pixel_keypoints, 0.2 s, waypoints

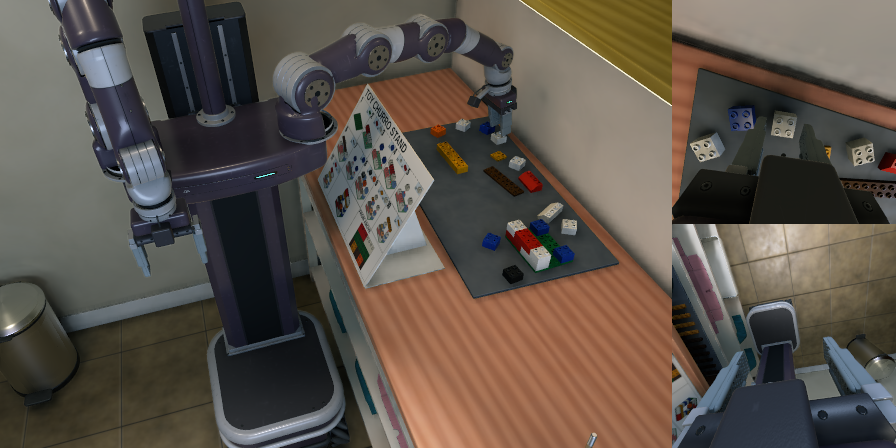R -298 68 1084, 6 75 66, -96 22 -17, 94. L 465 -278 1657, 23 69 69, 37 60 -71, 43. Base. Camera 975, -6 -75 -66

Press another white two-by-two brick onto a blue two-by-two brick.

R323479500 L660299499 B500500500
